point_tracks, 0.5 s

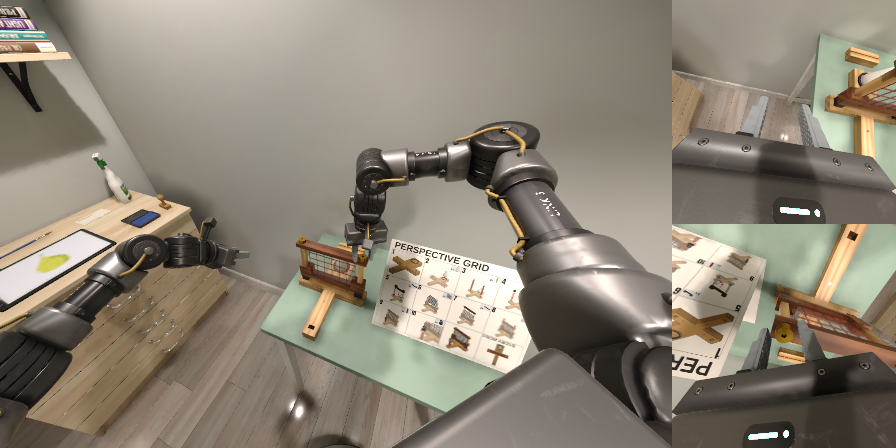R 82 99 682, 0 77 63, -99 9 -11, 38. L -321 95 746, 27 12 95, 93 24 -29, 43. Base. Head -23 39. Camera 1523, 0 -78 -63
0: (365.3, 225.4, 0.606)
1: (371.3, 254.5, 0.685)
2: (352.6, 256.7, 0.679)
10: (209.5, 251.4, 0.632)
11: (246.2, 254.1, 0.737)
12: (231.1, 248.9, 0.755)
base: (0.000, 0.000, 0.000)
head: (-0.398, 0.683)

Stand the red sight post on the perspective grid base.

0: (377.8, 208.9, 0.576)
1: (384.0, 242.0, 0.653)
2: (361.5, 243.3, 0.649)
base: (0.000, 0.000, 0.001)
